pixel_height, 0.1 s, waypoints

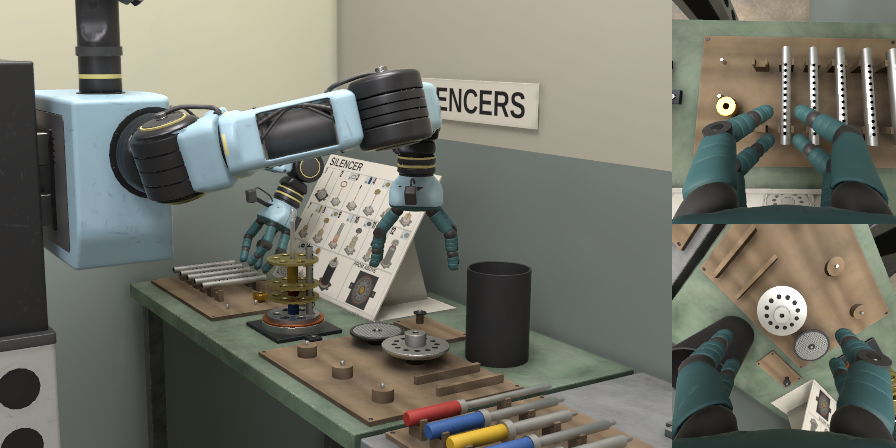R 124 334 1486, 0 100 0, -99 0 17, 107, tips 19 -61 131, 19 62 131, -19 61 131, -19 -61 131. L -166 440 1934, -45 85 -26, -50 0 87, 21, tips 19 18 131, 19 -19 131, -19 -18 131, -19 18 131. Base. Camera 502, 0 18 98, 100 0 0

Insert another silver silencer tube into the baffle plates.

R414257168500500500499t500500499i500500499m500501500r500500500 L255270040501500499499t500500500i500500500m500501500r500500500 B500500500
